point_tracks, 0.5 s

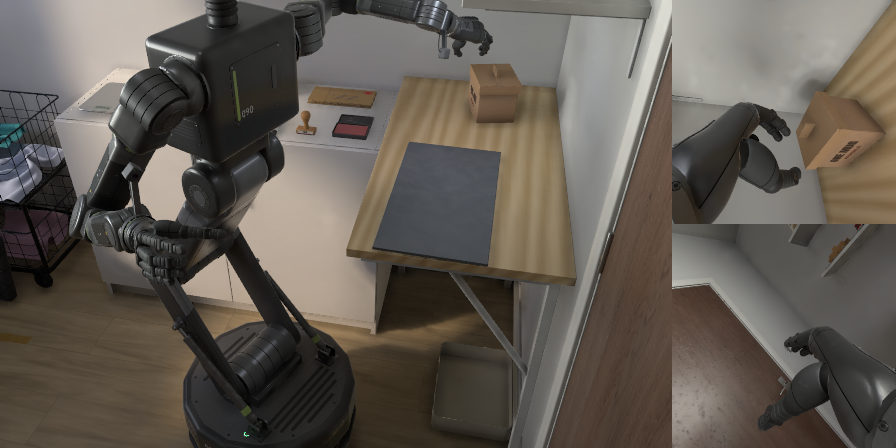R -203 29 960, 95 7 -29, -30 22 -93, 96, tips 15 -12 123, 21 106 124, 4 106 125, -13 107 122, -28 104 102. L 382 -489 1828, 17 25 95, -98 14 14, 46, tips 15 -16 124, 24 -77 125, 7 -77 125, -10 -40 66, -21 -39 59. Base. Camera 928, -1 -80 -60
0: (129.4, 236.0, 0.996)
1: (217.0, 233.3, 1.014)
2: (178.0, 252.7, 0.907)
3: (0.015, -0.012, 0.123)
4: (0.021, 0.106, 0.124)
5: (0.004, 0.106, 0.125)
6: (-0.013, 0.107, 0.122)
7: (-0.028, 0.104, 0.102)
10: (471.1, 27.7, 1.714)
11: (458.0, 52.6, 1.833)
12: (481.4, 48.6, 1.824)
13: (0.015, -0.016, 0.124)
14: (0.024, -0.077, 0.125)
15: (0.007, -0.077, 0.125)
16: (-0.010, -0.040, 0.066)
17: (-0.021, -0.039, 0.059)
base: (0.000, 0.000, 0.000)

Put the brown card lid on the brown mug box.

done
